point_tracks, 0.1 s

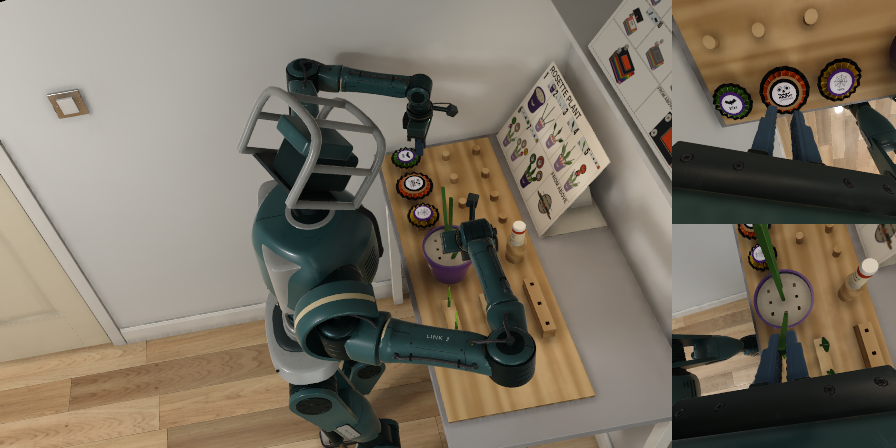R 293 46 1684, 3 11 99, 99 -14 -1, 7. L 235 -211 1992, 11 64 76, -29 75 -59, 18. Base. Camera 1609, -10 -64 -76
0: (468.0, 237.9, 1.565)
1: (454.3, 243.3, 1.684)
2: (465.8, 241.7, 1.684)
10: (419.0, 114.2, 1.901)
11: (418.3, 151.6, 1.981)
12: (421.3, 142.1, 2.003)
base: (0.000, 0.000, 0.000)

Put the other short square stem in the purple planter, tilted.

0: (467.4, 238.4, 1.570)
1: (455.3, 243.5, 1.690)
2: (463.8, 242.3, 1.689)
10: (419.1, 114.2, 1.900)
11: (418.3, 151.6, 1.981)
12: (421.3, 142.1, 2.003)
